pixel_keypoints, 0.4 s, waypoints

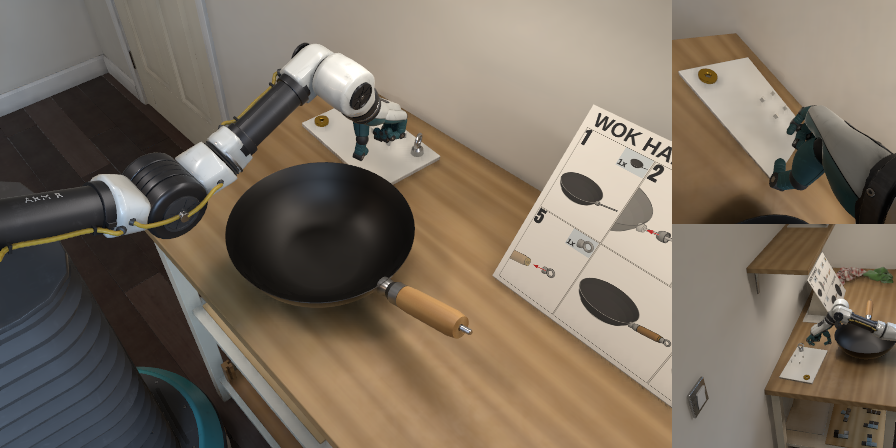R 70 -141 1032, 4 69 72, 59 -60 54, 26, tips 16 18 106, 16 76 107, 6 44 74, -10 40 66, -21 39 59. Base. Camera 732, -3 -68 -74

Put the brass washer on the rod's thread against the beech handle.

R535307528526397527541375529t500500500i500500500m500500500r500500500l500500500 B500500500
